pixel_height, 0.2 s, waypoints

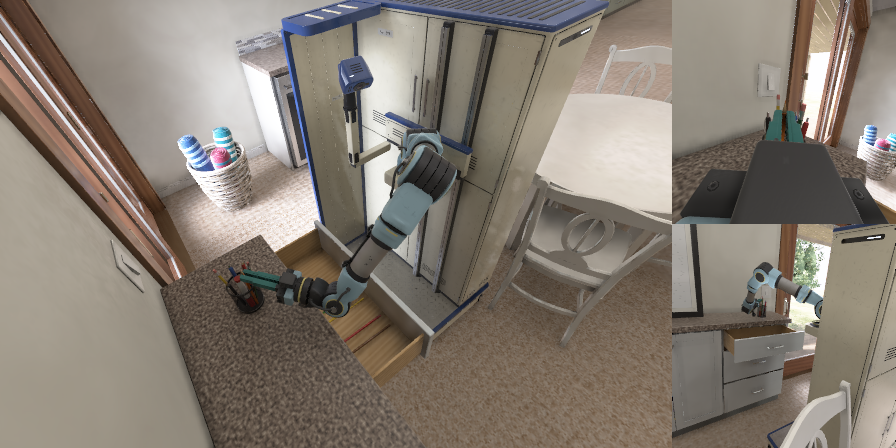R -301 635 466, -96 -16 25, 25 -1 97, 6. Camera 972, -8 71 70, 99 11 0

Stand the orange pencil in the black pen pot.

R246275337500500500510
